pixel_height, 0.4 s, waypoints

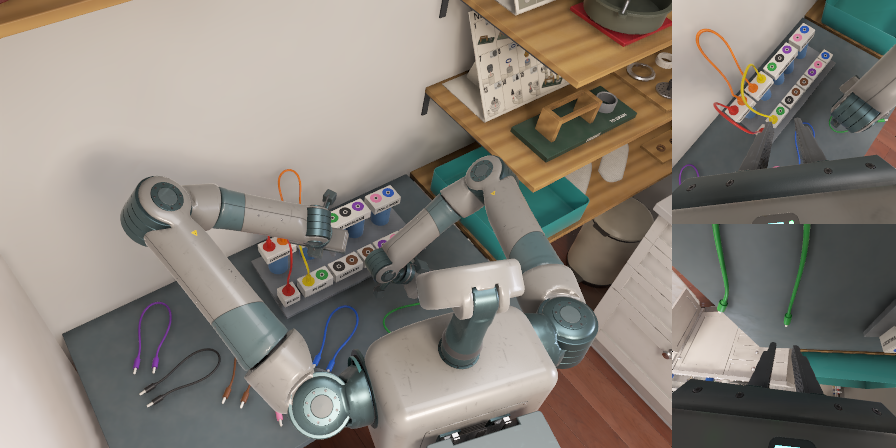R 351 1476 970, 74 64 22, -28 -1 96, 29. L 13 1265 928, 9 90 43, 98 0 -21, 40. Base. Camera 1559, 3 78 62, 100 -3 0

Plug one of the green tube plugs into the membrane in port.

R439296018 L323248294 B500500500
